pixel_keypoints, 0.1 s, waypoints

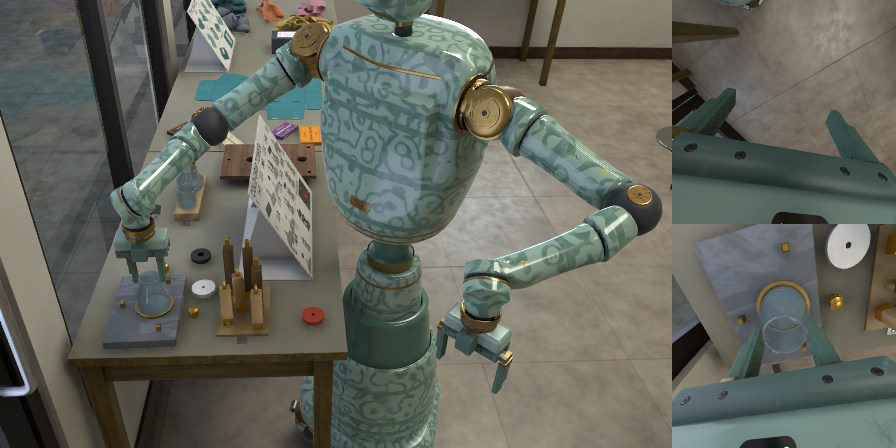R -430 120 1433, -1 81 58, 100 -4 8, 49. L 245 267 1154, -3 82 58, 75 40 -53, 110. Base. Camera 1051, 3 -82 -58

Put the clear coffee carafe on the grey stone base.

R305514500293577499333575500 L641643500 B500500500
